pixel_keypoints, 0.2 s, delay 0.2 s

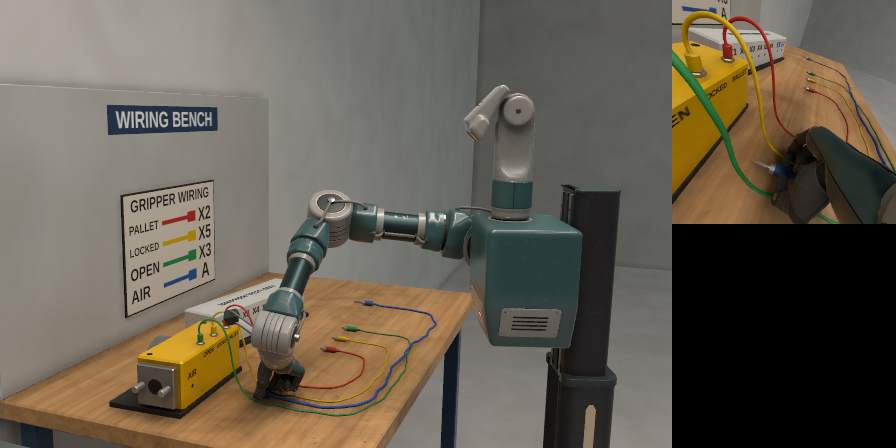R -144 350 1372, -33 90 29, 41 -14 90, 4, tips 18 32 106, 19 58 107, 6 43 73, -10 40 64, -21 39 58. Base. Camera 575, 1 -99 -16

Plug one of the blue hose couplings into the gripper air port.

R446680500427757502431753498t504528481i504476482m500500496r500500496l501501497 B500500500
